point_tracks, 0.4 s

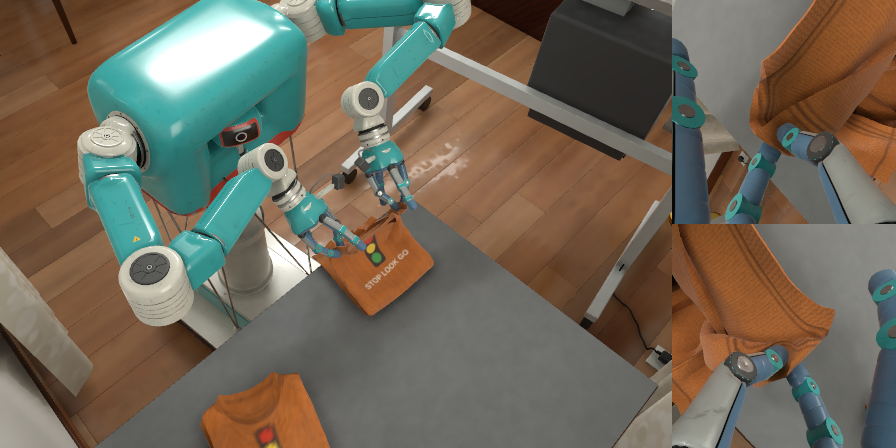R 2 45 1125, 62 69 37, -54 72 -44, 0, tips 0 -5 124, 75 0 122, 0 8 125, -75 0 122. L 122 -41 1182, 33 92 19, -90 37 -22, 0, tips 0 3 124, 82 0 120, 0 -9 126, -75 0 122. Base. Camera 1841, 0 -59 -81
0: (295.6, 202.3, 1.081)
1: (339.1, 242.8, 1.129)
2: (333.4, 250.5, 1.121)
3: (0.000, -0.005, 0.124)
4: (0.075, 0.000, 0.122)
5: (0.000, 0.008, 0.125)
6: (-0.075, 0.000, 0.122)
10: (376.5, 145.7, 1.158)
11: (391.3, 204.2, 1.180)
12: (400.1, 200.6, 1.184)
13: (0.000, 0.003, 0.124)
14: (0.082, 0.000, 0.120)
15: (0.000, -0.009, 0.126)
16: (-0.075, 0.000, 0.122)
base: (0.000, 0.000, 0.000)

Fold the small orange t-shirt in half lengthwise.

0: (285.1, 205.9, 1.133)
1: (327.8, 243.8, 1.181)
2: (322.6, 251.2, 1.171)
3: (0.000, 0.015, 0.111)
5: (0.000, -0.020, 0.105)
10: (362.5, 153.6, 1.206)
11: (380.3, 208.5, 1.229)
12: (388.5, 204.4, 1.234)
13: (0.000, -0.016, 0.111)
14: (0.085, 0.000, 0.117)
15: (0.000, 0.020, 0.105)
